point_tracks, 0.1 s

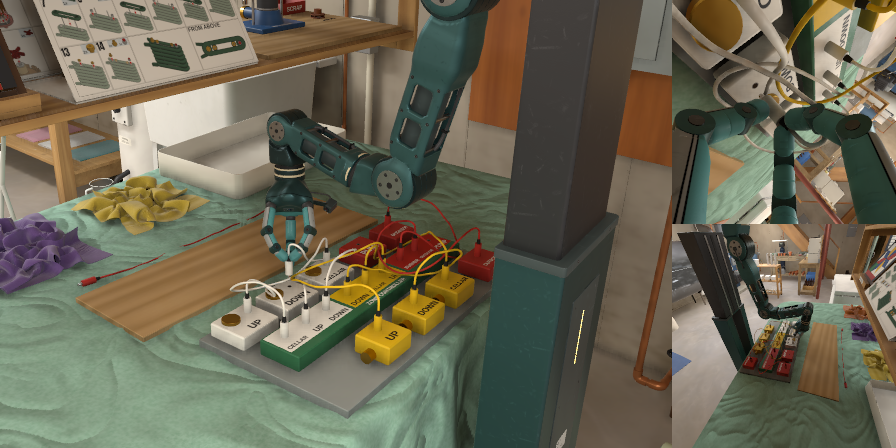R -88 60 1441, 1 93 -36, 0 -36 -93, 12, tips 0 -23 152, 9 5 149, -8 5 148. Base. Camera 1549, 2 -91 -42
0: (288.8, 195.8, 1.483)
1: (288.4, 257.8, 1.456)
2: (287.5, 252.4, 1.426)
3: (0.000, -0.023, 0.152)
4: (0.009, 0.005, 0.149)
5: (-0.008, 0.005, 0.148)
base: (0.000, 0.000, 0.000)

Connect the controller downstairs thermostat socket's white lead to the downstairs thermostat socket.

0: (288.8, 183.9, 1.473)
1: (288.5, 246.1, 1.445)
2: (287.6, 240.4, 1.415)
3: (0.000, -0.024, 0.152)
4: (-0.009, -0.005, 0.137)
5: (0.009, -0.005, 0.137)
